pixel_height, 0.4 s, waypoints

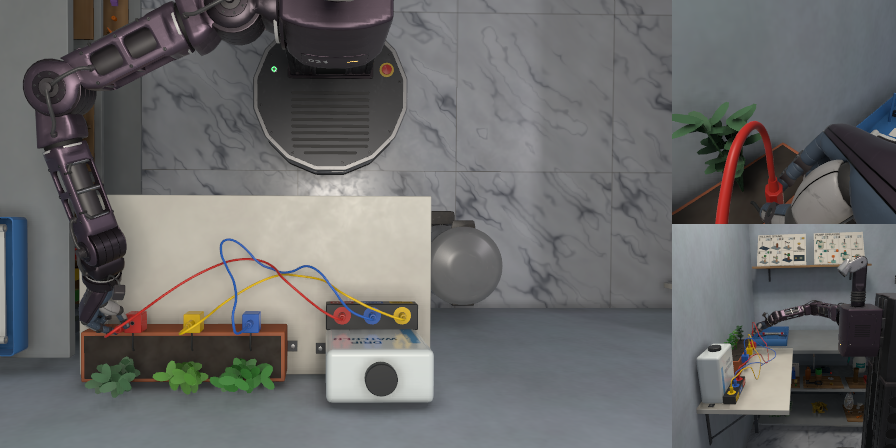R -396 1049 -221, 36 69 -63, -87 0 -50, 5, tips 13 27 104, 13 49 106, 5 38 52, -9 36 47, -18 35 42. Base. Camera 1207, 2 100 -2, 100 -2 0

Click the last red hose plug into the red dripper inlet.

R121325141504500504495t502511496i502489496m500500500r500500500l500500500 B500500500
